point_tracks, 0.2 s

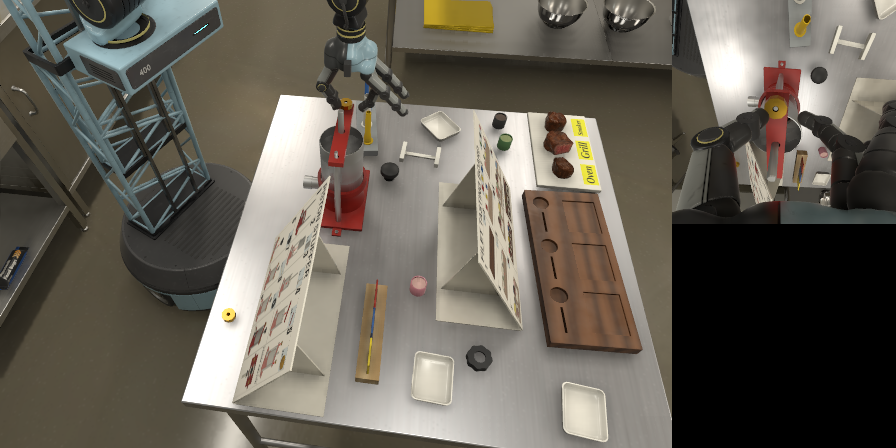R 34 -287 1129, 1 58 81, 99 10 -9, 39, tips 0 -33 176, 30 124 157, 0 29 178, -30 124 157. Base. Camera 1024, -2 -59 -81
0: (349.7, 57.6, 1.031)
1: (336.9, 100.5, 1.131)
2: (361.6, 102.5, 1.126)
3: (0.000, -0.033, 0.176)
4: (0.030, 0.124, 0.157)
5: (0.000, 0.029, 0.178)
6: (-0.030, 0.124, 0.157)
base: (0.000, 0.000, 0.000)

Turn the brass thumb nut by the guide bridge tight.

0: (346.2, 48.1, 1.052)
1: (334.2, 91.3, 1.152)
2: (358.0, 93.0, 1.147)
